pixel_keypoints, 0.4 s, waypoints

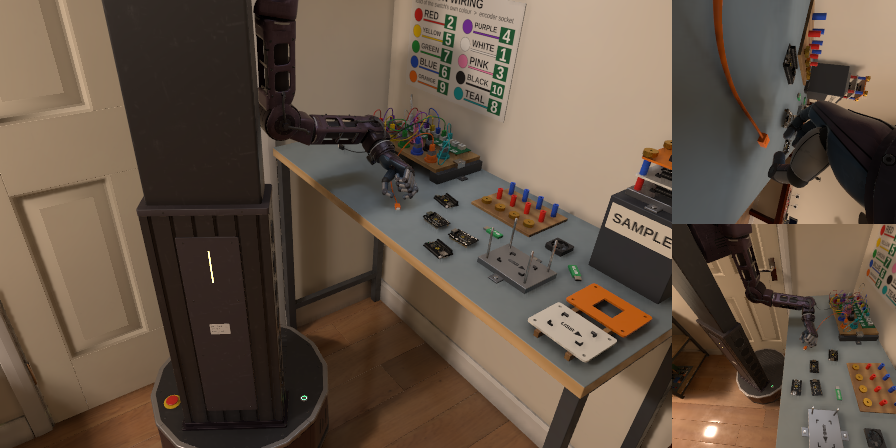R 154 -63 1269, -17 94 -30, 98 12 -17, 11, tips 14 23 91, 14 56 92, 5 36 62, -8 33 55, -18 33 50. Base. Camera 1446, 1 -85 -53

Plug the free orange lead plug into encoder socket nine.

R567410511555474511564475511t500500500i500499500m500500499l500500500 B500500500
